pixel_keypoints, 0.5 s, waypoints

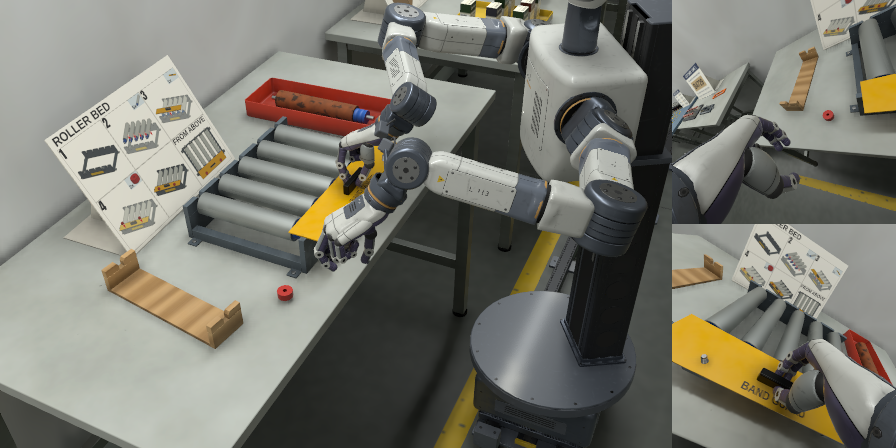R 38 -97 1653, -9 86 50, -88 -31 37, 9, tips 15 34 124, 24 58 125, 6 58 125, -10 43 56, -22 41 51. L 22 61 1345, 5 79 60, 99 -12 7, 42, tips 15 -18 124, 24 -75 126, 6 -75 125, -10 -40 66, -21 -39 60. Base. Camera 1032, -5 -79 -60

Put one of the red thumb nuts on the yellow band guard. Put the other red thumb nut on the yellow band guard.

R522355500523436499509429501t500497500i500503500m500503500r500500500l500500500 L476459530499535530463545527t500500500i500500500m500500500r500500500l500500500 B500500500
